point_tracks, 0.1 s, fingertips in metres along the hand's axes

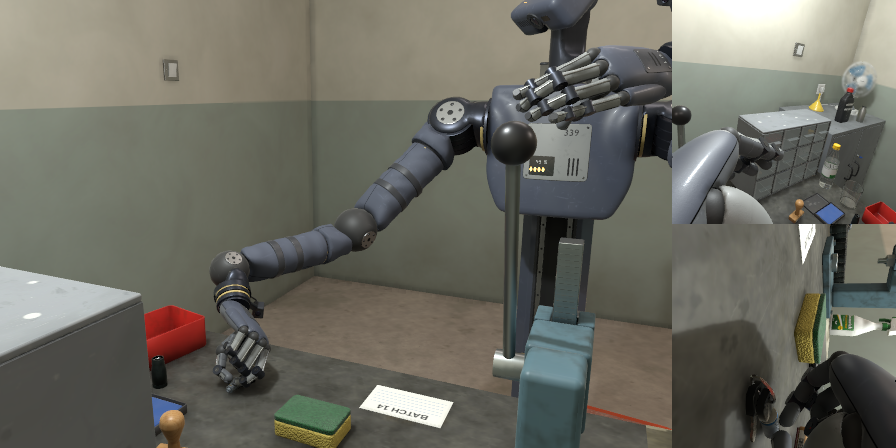R -172 260 897, -36 81 -46, 85 7 -53, 0, tips 18 35 106, 19 55 108, 7 45 63, -10 43 56, -22 42 52. L 257 -140 681, -68 46 57, 69 13 71, 96, tips 15 12 123, 21 -106 124, 4 -106 125, -13 -107 122, -28 -104 102. Camera 473, -1 -97 -23
0: (259.4, 318.4, 0.952)
1: (223.4, 383.6, 0.902)
2: (232.7, 386.4, 0.892)
3 thumb: (0.018, 0.035, 0.106)
4 index: (0.019, 0.055, 0.108)
5 middle: (0.007, 0.045, 0.063)
6 ring: (-0.010, 0.043, 0.056)
7 little: (-0.022, 0.042, 0.052)
10: (643.4, 45.5, 0.613)
11: (564.4, 120.8, 0.723)
12: (524.3, 94.8, 0.640)
13 thumb: (0.015, 0.012, 0.123)
14 index: (0.021, -0.106, 0.124)
15 middle: (0.004, -0.106, 0.125)
16 ring: (-0.013, -0.107, 0.122)
17 little: (-0.028, -0.104, 0.102)

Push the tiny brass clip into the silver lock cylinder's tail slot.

0: (259.4, 318.4, 0.952)
1: (222.6, 383.4, 0.903)
2: (233.6, 386.7, 0.891)
3 thumb: (0.017, 0.033, 0.106)
4 index: (0.018, 0.060, 0.108)
5 middle: (0.007, 0.044, 0.067)
6 ring: (-0.010, 0.041, 0.059)
7 little: (-0.021, 0.040, 0.054)
10: (643.4, 45.5, 0.613)
11: (564.4, 120.8, 0.723)
12: (524.3, 94.7, 0.640)
